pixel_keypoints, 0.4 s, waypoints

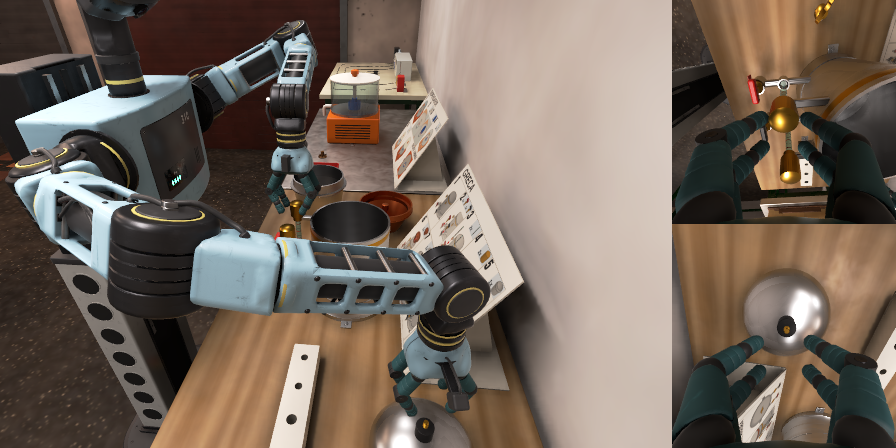R 137 253 547, 2 84 55, -100 6 -5, 41, tips 19 -29 131, 19 28 131, -19 29 131, -19 -29 131. L -92 -42 819, -1 90 44, 98 10 -19, 33, tips 18 25 131, 19 -24 131, -19 -24 131, -19 24 131. Base. Camera 634, -2 -84 -55

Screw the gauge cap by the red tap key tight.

R601672501609750500571755501t500500500i500500500m500500500r500500500 L456390501475461532456476477t500500500i500499500m500500500r500500500 B500500500
